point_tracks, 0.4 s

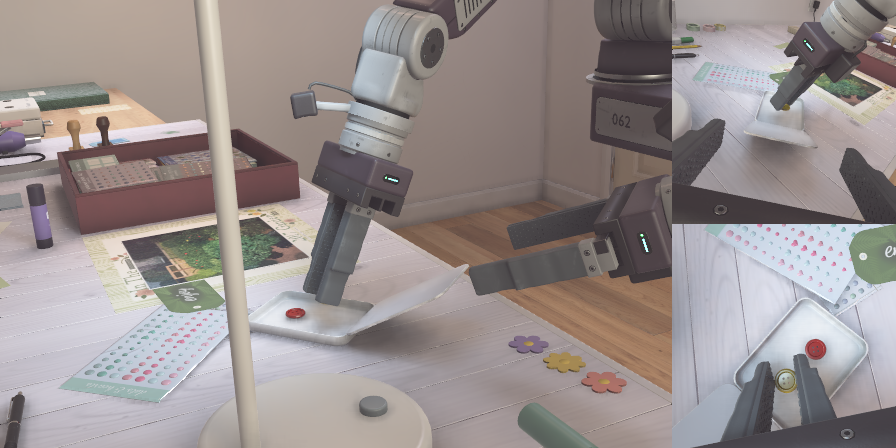R -13 65 816, -31 94 12, -44 -25 86, 21. L 154 28 716, -82 24 53, 45 -30 84, 108. Camera 358, -5 -95 -31
0: (359.3, 175.8, 0.802)
1: (331.2, 292.9, 0.799)
2: (314.2, 280.2, 0.834)
10: (640.5, 222.7, 0.652)
11: (523.1, 232.2, 0.769)
12: (484.2, 279.7, 0.662)

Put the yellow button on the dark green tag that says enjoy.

0: (354.8, 169.7, 0.803)
1: (325.2, 285.9, 0.800)
2: (309.8, 274.6, 0.832)
10: (640.6, 222.6, 0.652)
11: (523.1, 232.3, 0.769)
12: (484.2, 279.7, 0.662)
